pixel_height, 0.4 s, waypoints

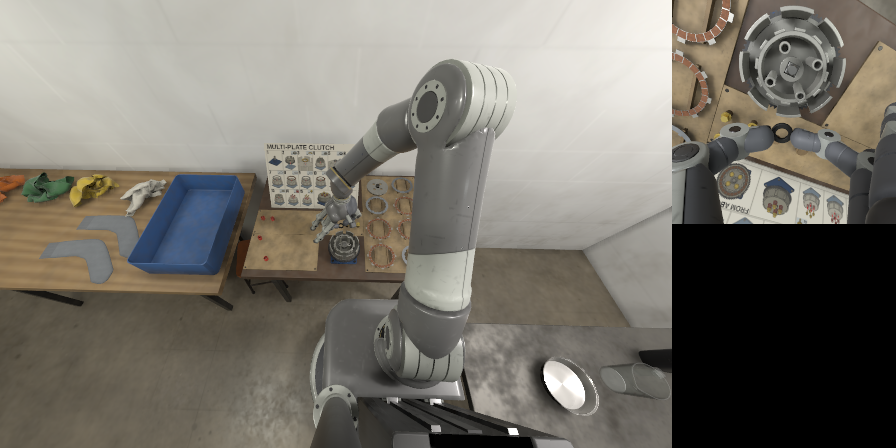R 18 760 487, 0 100 1, -93 0 -36, 16, tips 0 -22 158, 30 112 168, 0 17 160, -30 106 171. Camera 875, 0 84 55, 100 0 0

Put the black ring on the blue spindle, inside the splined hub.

R343236125499545500485t500504499i500500500m500496498r500495503
